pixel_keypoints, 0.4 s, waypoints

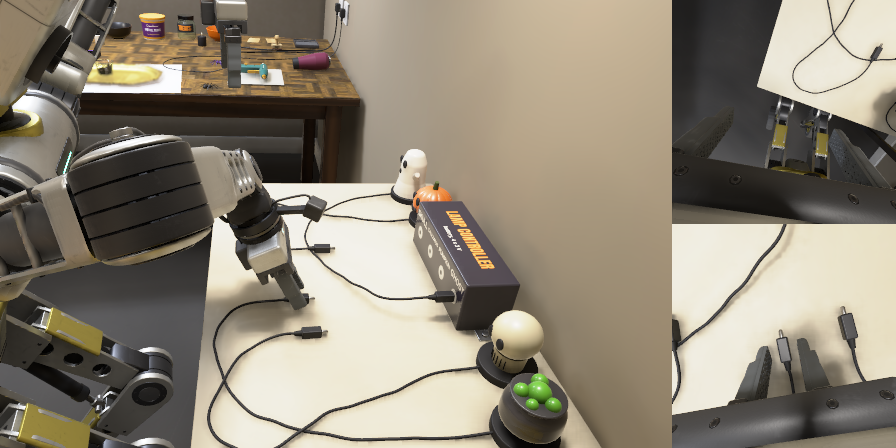R -59 101 784, 35 77 54, 14 52 -84, 31. L -184 -268 916, -7 85 52, 27 52 -81, 110. Base. Camera 519, 7 -85 -52

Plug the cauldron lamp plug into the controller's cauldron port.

R426509500459594484460607517 B500500500
